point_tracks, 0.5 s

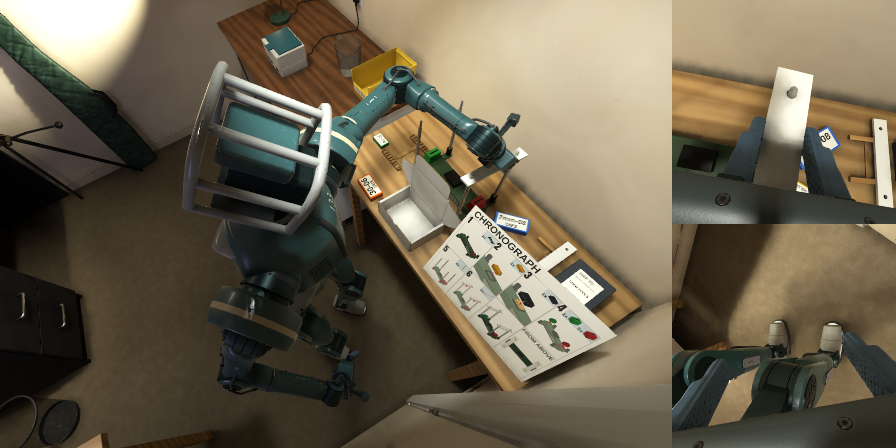R 66 525 1163, 37 8 93, -12 99 -4, 104. L 499 -189 947, 66 7 75, 45 76 -47, 35. Base. Camera 1896, -13 -47 -87
0: (341.7, 380.7, 1.052)
1: (355.3, 351.1, 1.166)
2: (351.1, 385.7, 1.161)
10: (492.4, 148.8, 0.857)
11: (511.1, 165.0, 0.934)
12: (498.1, 152.6, 0.960)
base: (0.000, 0.000, 0.000)

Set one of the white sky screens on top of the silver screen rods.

0: (341.7, 380.8, 1.052)
1: (355.3, 351.2, 1.166)
2: (351.1, 385.8, 1.161)
10: (491.0, 152.4, 0.869)
11: (508.4, 167.0, 0.948)
12: (497.9, 156.9, 0.969)
